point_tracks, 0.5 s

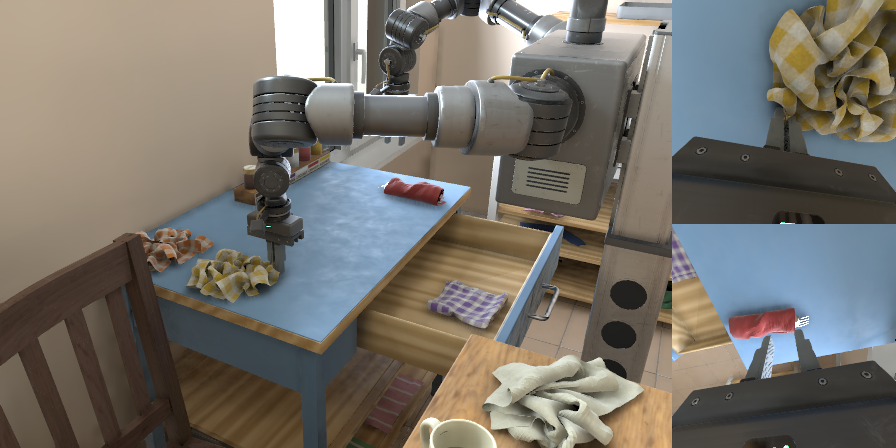R 156 -225 1558, 1 90 43, -87 -21 45, 30. L -125 92 1242, 0 90 43, -87 -21 45, 3. Base. Camera 1385, -1 -90 -43
0: (395.4, 93.5, 1.507)
1: (402.3, 139.8, 1.547)
2: (385.2, 137.2, 1.569)
10: (273.5, 214.8, 1.190)
11: (271.8, 264.9, 1.247)
12: (280.9, 267.6, 1.236)
base: (0.000, 0.000, 0.000)

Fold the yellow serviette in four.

0: (395.2, 93.7, 1.507)
1: (402.1, 140.0, 1.547)
2: (385.1, 137.3, 1.570)
10: (277.2, 202.5, 1.192)
11: (275.4, 253.0, 1.249)
12: (285.5, 255.8, 1.237)
